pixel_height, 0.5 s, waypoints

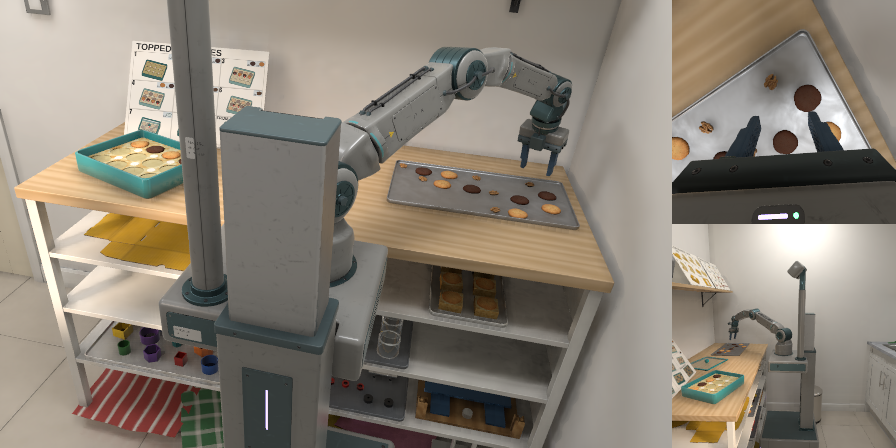R 571 542 1295, 14 97 18, 78 0 -62, 60. Base. Camera 630, 3 50 86, 100 -6 0

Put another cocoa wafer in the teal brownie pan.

R547186032501506500500
